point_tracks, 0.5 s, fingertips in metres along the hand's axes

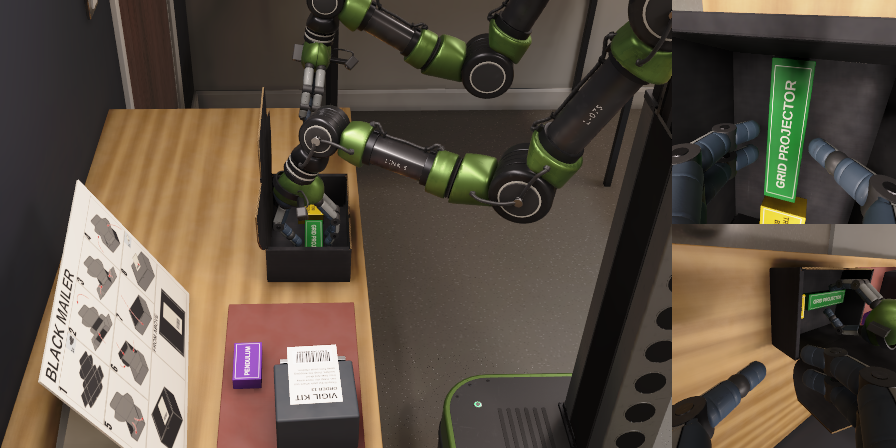R -56 -220 1749, -14 99 0, 12 1 -99, 30, tips 0 -24 146, 12 23 147, -12 23 147. L -44 24 1634, 20 76 62, -98 17 11, 42, tips 0 30 145, 12 -29 147, -12 -29 147. Base. Camera 1974, 1 -78 -62
0: (315.2, 53.2, 1.750)
1: (305.6, 114.1, 1.774)
2: (307.9, 111.3, 1.725)
3 thumb: (0.000, -0.024, 0.146)
4 index: (0.012, 0.023, 0.147)
5 middle: (-0.012, 0.023, 0.147)
10: (297.0, 185.5, 1.559)
11: (295.3, 238.7, 1.637)
12: (327.8, 233.2, 1.630)
13 thumb: (0.000, 0.030, 0.145)
14 index: (0.012, -0.029, 0.147)
15 middle: (-0.012, -0.029, 0.147)
base: (0.000, 0.000, 0.000)

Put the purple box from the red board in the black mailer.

0: (315.2, 53.1, 1.750)
1: (305.7, 114.0, 1.774)
2: (308.0, 111.2, 1.725)
3 thumb: (0.000, -0.025, 0.146)
10: (301.1, 168.4, 1.461)
11: (284.3, 231.4, 1.535)
12: (345.0, 209.9, 1.548)
13 thumb: (0.000, 0.058, 0.145)
14 index: (0.012, -0.057, 0.147)
15 middle: (-0.012, -0.057, 0.147)
